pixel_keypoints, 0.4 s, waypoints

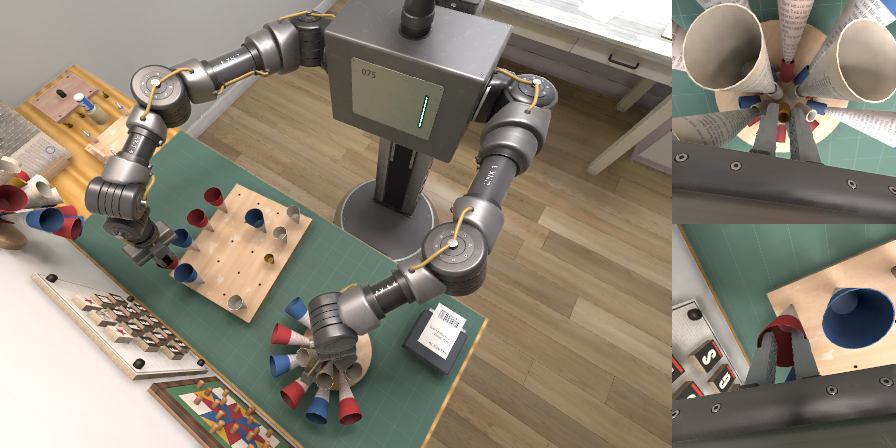R -467 96 858, -6 52 85, 62 -65 44, 18. L -5 314 785, -1 46 89, -61 -70 36, 14. Base. Camera 925, -7 -40 -91

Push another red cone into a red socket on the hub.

R300509452315553454329536459 L497676500494678498500691502 B500500500
